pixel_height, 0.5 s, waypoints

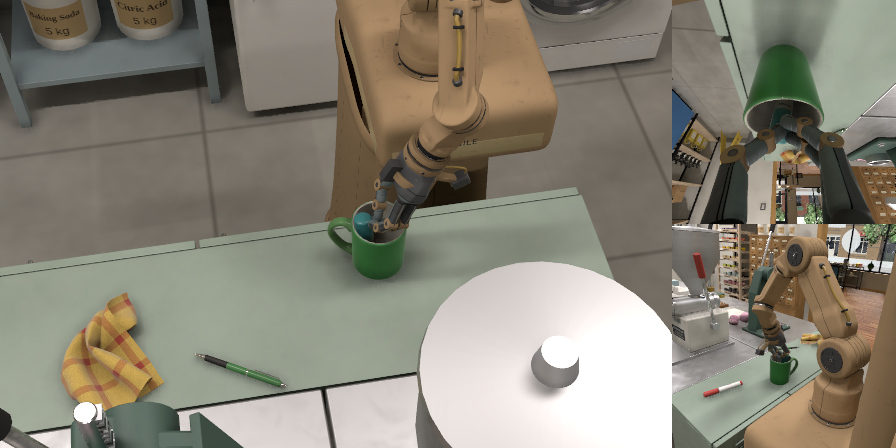R 48 1190 873, -44 89 -10, 27 2 -96, 0, tips 0 -4 119, 10 3 121, -10 7 121. Camera 1295, -1 81 59, 100 1 0

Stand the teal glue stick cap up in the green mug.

R378218105500500500531t500480504i500518503m500514502
